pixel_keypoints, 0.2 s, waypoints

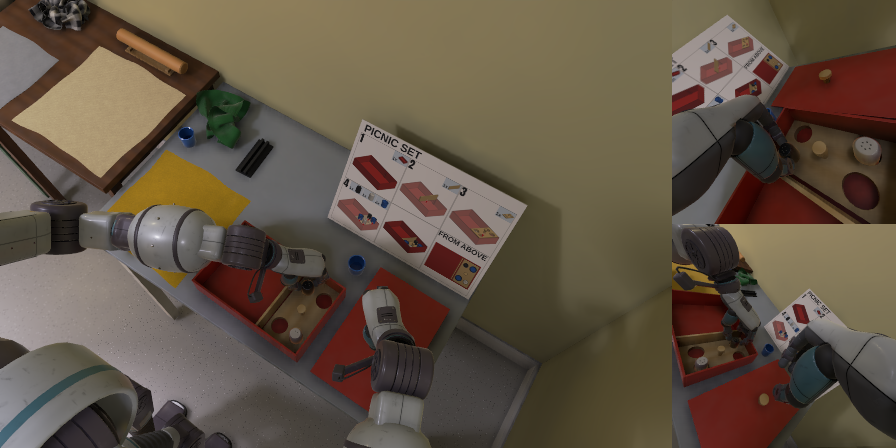R 77 202 1087, -1 37 93, -2 -93 37, 32, tips 21 32 153, 30 84 154, 5 84 155. L -70 144 1308, 1 46 89, -97 22 -10, 13, tips 22 -35 153, 23 -81 154, 9 -56 79. Base. Camera 1287, 1 -45 -90

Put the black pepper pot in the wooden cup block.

R542628500538669499536627501t500500500i500500500m500499500 L467558500465588500476584500t500500500m500500500 B500500500
